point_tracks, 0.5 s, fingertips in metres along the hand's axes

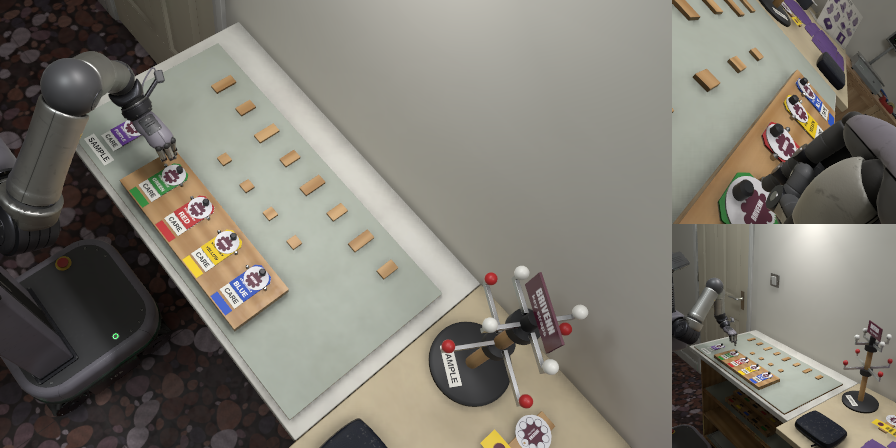R -368 -157 1383, 6 50 87, 64 65 -41, 0, tips 18 37 67, 14 45 106, 5 37 62, -9 34 56. Base. Camera 1314, 11 -41 -90
0: (154.0, 118.3, 1.279)
1: (168.4, 150.1, 1.387)
2: (173.1, 155.5, 1.379)
3 thumb: (0.018, 0.037, 0.067)
4 index: (0.014, 0.045, 0.106)
5 middle: (0.005, 0.037, 0.062)
6 ring: (-0.009, 0.034, 0.056)
base: (0.000, 0.000, 0.000)

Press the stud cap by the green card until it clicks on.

0: (134.8, 78.1, 1.296)
1: (143.2, 108.5, 1.407)
2: (148.0, 114.4, 1.402)
4 index: (0.015, 0.041, 0.105)
6 ring: (-0.008, 0.034, 0.056)
